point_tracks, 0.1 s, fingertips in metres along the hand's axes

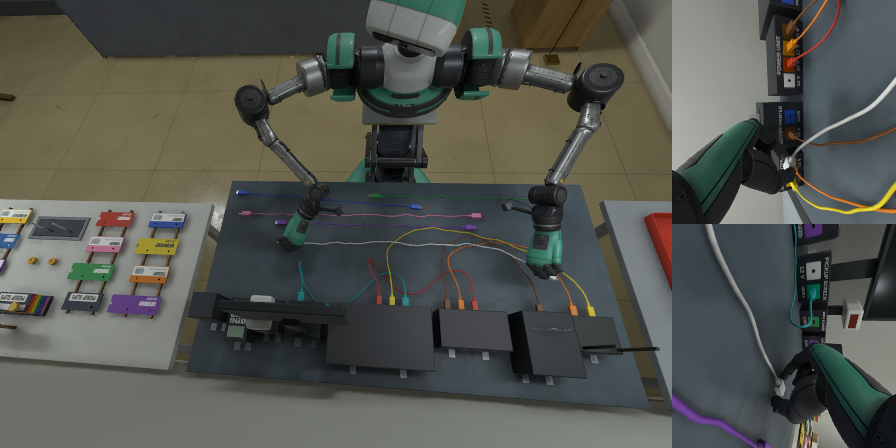R -169 60 1010, -64 29 72, -5 91 -41, 15, tips 14 26 124, 15 67 125, 6 44 74, -10 40 66, -21 40 60. L 578 134 819, 61 67 43, 61 -74 29, 5, tips 15 -32 125, 16 -58 126, 7 -45 63, -10 -43 57, -22 -42 51. Base. Camera 939, -8 -41 -91
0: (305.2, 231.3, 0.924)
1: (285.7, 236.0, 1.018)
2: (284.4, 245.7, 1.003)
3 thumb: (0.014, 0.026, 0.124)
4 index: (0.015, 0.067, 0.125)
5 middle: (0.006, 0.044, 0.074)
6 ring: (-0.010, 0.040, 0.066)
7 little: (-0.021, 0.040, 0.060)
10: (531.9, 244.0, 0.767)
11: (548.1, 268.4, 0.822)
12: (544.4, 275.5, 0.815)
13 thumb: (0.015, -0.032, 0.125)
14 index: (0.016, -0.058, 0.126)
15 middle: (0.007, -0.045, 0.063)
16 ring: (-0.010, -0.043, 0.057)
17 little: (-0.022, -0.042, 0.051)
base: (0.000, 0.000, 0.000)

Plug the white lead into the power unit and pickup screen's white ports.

0: (305.2, 231.3, 0.926)
1: (285.7, 236.6, 1.018)
2: (284.7, 244.9, 1.006)
3 thumb: (0.015, 0.030, 0.124)
4 index: (0.016, 0.062, 0.125)
10: (531.8, 244.1, 0.768)
11: (547.7, 269.1, 0.822)
12: (544.7, 274.9, 0.816)
13 thumb: (0.016, -0.041, 0.122)
14 index: (0.017, -0.049, 0.123)
15 middle: (0.007, -0.045, 0.064)
17 little: (-0.021, -0.042, 0.051)
